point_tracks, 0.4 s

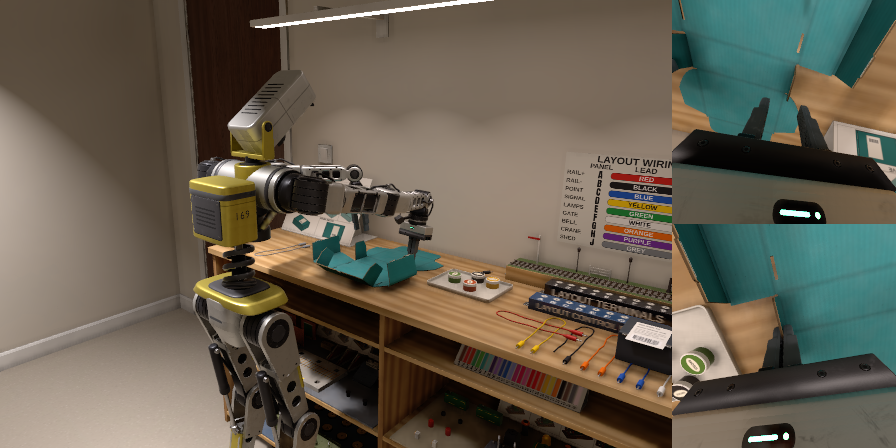R 267 117 1814, -14 98 16, -70 -22 68, 2. L 97 12 1941, 14 96 24, -70 -7 71, 40. Base. Camera 647, -1 -97 -26
0: (416.0, 222.9, 1.795)
1: (412.7, 256.7, 1.807)
2: (407.8, 255.1, 1.822)
10: (356.2, 195.4, 1.912)
11: (354.7, 225.5, 1.963)
12: (366.3, 226.7, 1.920)
base: (0.000, 0.000, 0.000)

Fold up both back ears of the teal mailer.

0: (413.1, 221.9, 1.793)
1: (411.8, 255.8, 1.807)
2: (407.3, 254.5, 1.821)
10: (352.1, 194.3, 1.903)
11: (350.1, 224.1, 1.964)
12: (361.8, 226.8, 1.898)
